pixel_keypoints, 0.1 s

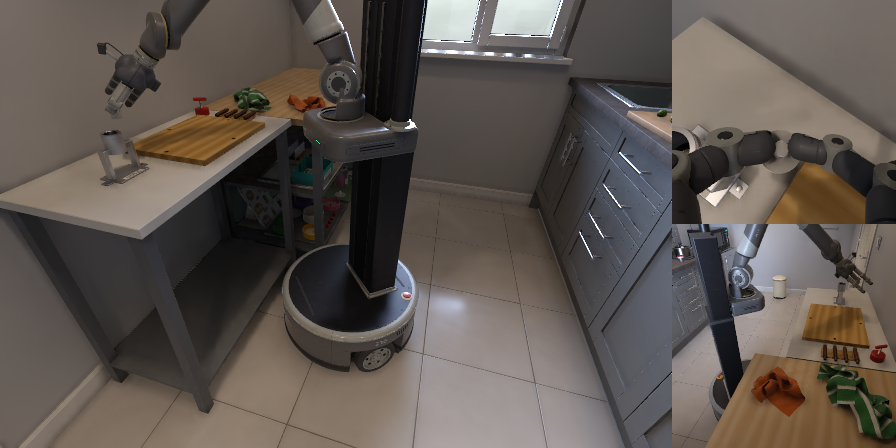R -664 -343 1006, -70 66 28, -27 -60 75, 9, tips 0 -19 158, 30 105 171, 0 13 160, -30 105 171. Base. Camera 1315, 1 -83 -56

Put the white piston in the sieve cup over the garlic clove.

R295277461272329459273326453t500502499i500503498m500497499r500504498 B500500500
